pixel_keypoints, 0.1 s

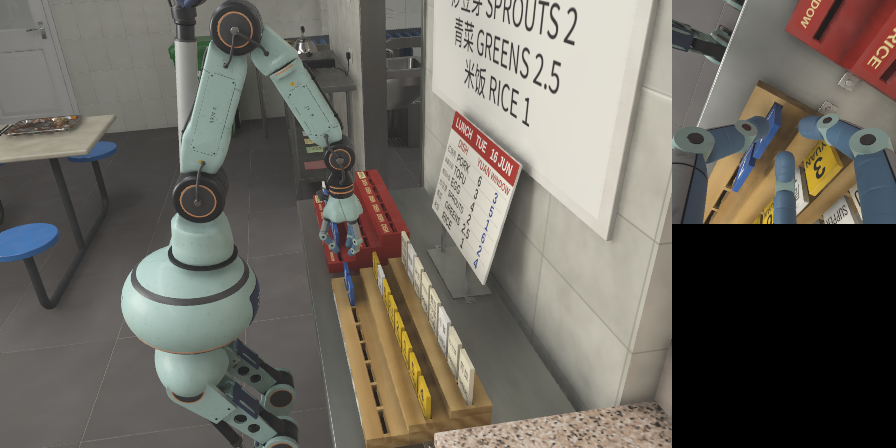R 23 58 1381, 6 88 48, 99 -12 8, 28, tips 0 -22 146, 19 11 147, -19 12 146. Base. Camera 815, -6 -88 -46

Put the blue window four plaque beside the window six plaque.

R507482485501547485520543485t500500500i500500500m500500500
